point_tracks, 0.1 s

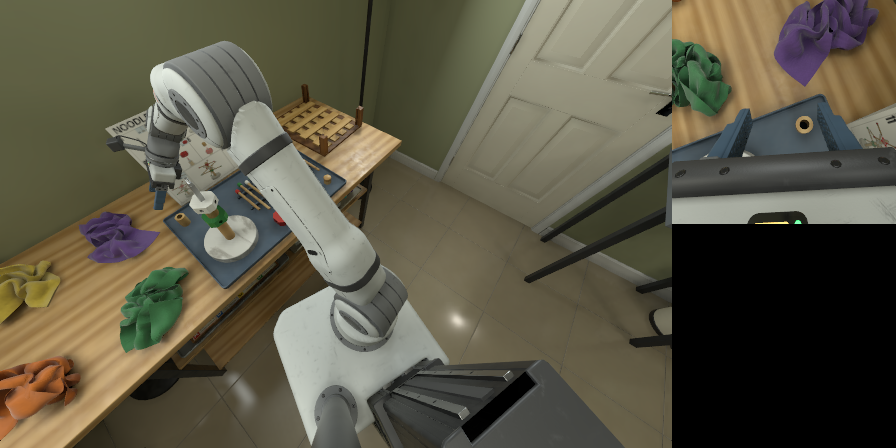R -517 -79 643, -51 71 49, -54 -70 46, 69. Base. Camera 673, 0 -55 -84
0: (160.5, 160.2, 0.585)
1: (157.9, 205.9, 0.623)
2: (152.6, 185.9, 0.664)
base: (0.000, 0.000, 0.000)

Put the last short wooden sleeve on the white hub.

0: (173.3, 170.4, 0.654)
1: (169.5, 211.9, 0.684)
2: (161.0, 194.5, 0.722)
